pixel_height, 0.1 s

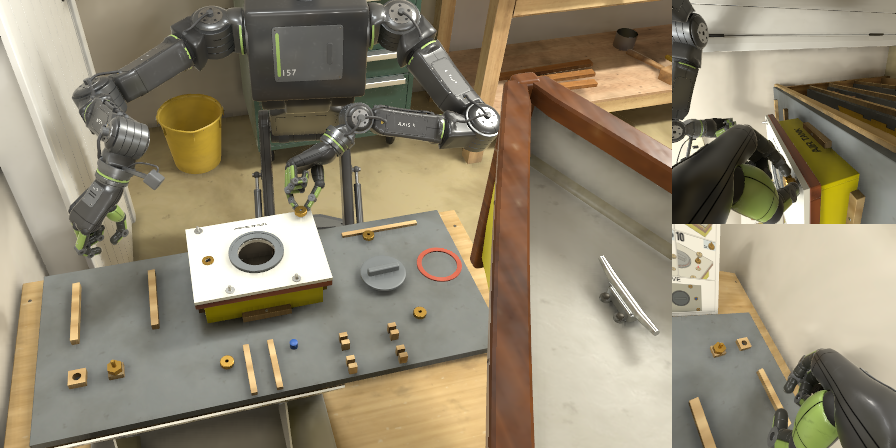R -425 906 851, 0 100 0, -69 0 -73, 10, tips 17 29 107, 17 65 108, 6 43 74, -10 40 66, -21 39 59. L -66 964 1040, -7 62 -78, 100 0 -9, 2, tips 18 -35 122, 17 -59 123, 6 -44 70, -10 -41 62, -21 -40 55. Base. Camera 1095, 1 70 71, 100 -1 0

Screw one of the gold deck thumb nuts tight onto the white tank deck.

R106248189500500500501t500500500i500500500m500500500r500500500l500500500 L300205130500500500524t496516502i498484502m500500501r500500502l501501504 B500500500
